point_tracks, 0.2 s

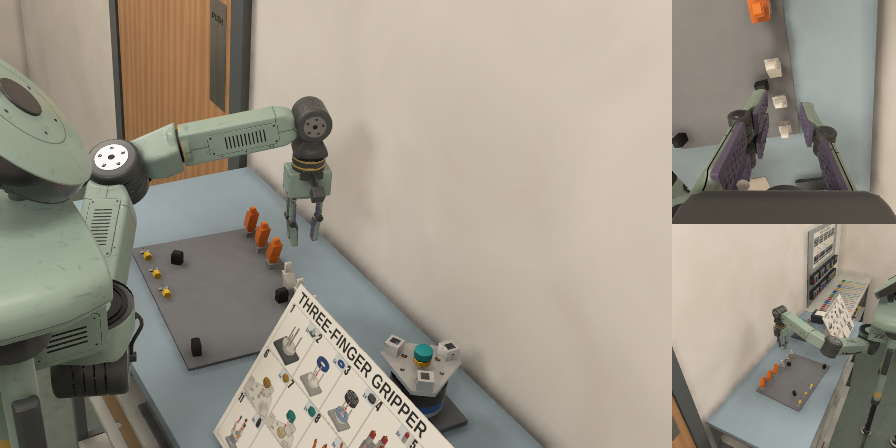R -65 16 1602, -8 85 51, 95 -8 29, 32. Base. Camera 1014, 9 -85 -52
0: (306.2, 178.3, 1.541)
1: (289.8, 232.3, 1.595)
2: (314.9, 230.0, 1.610)
base: (0.000, 0.000, 0.000)

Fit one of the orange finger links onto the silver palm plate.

0: (289.8, 168.0, 1.584)
1: (274.6, 221.3, 1.636)
2: (298.3, 217.7, 1.657)
